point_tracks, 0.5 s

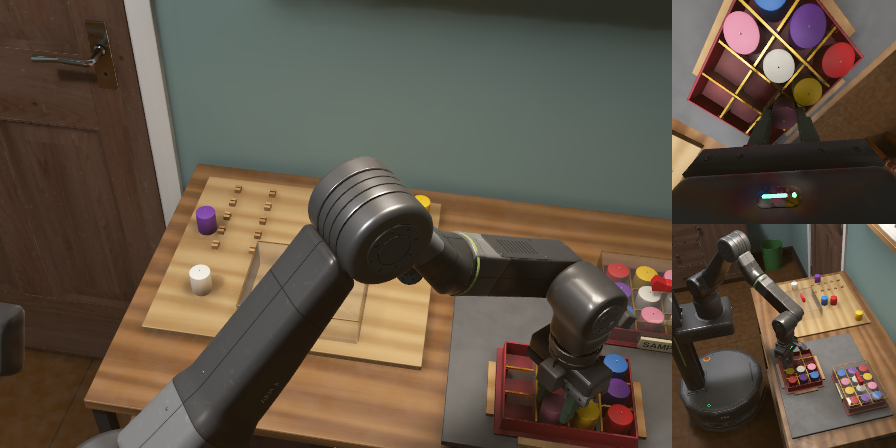R 321 263 1191, -1 73 68, 57 56 -60, 34. Base. Camera 1066, 1 -73 -68
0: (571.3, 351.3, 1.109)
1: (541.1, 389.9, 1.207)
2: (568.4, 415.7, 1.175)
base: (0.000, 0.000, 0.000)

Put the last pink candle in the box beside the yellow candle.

0: (570.4, 353.2, 1.111)
1: (536.8, 388.1, 1.214)
2: (571.4, 421.1, 1.172)
